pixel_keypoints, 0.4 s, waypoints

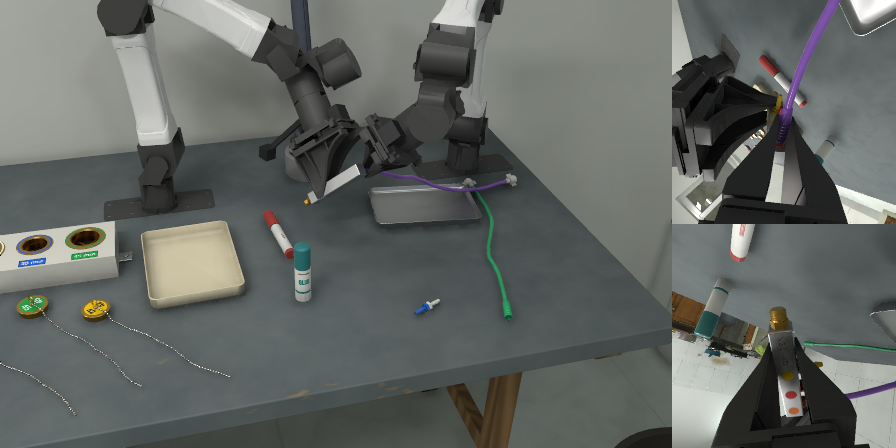R -23 -54 1215, 37 92 -16, 53 -6 85, 21. L 54 -88 1198, -72 51 47, 46 86 -23, 11. Camera 1537, 1 -84 -55

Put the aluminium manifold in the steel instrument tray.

R459353500480450502491449498 L589355501536425502530410500
